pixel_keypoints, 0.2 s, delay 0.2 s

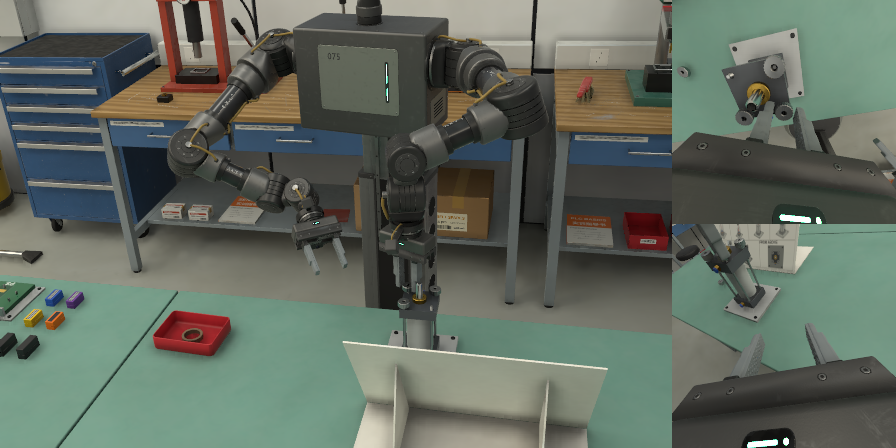R -14 97 1726, 34 80 -49, -93 22 -29, 58. L 152 124 1560, 6 88 47, -79 -24 57, 29. Camera 1018, -6 -88 -47

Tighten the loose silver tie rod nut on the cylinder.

R477499500508555500478566500 L569512500567584495574588506
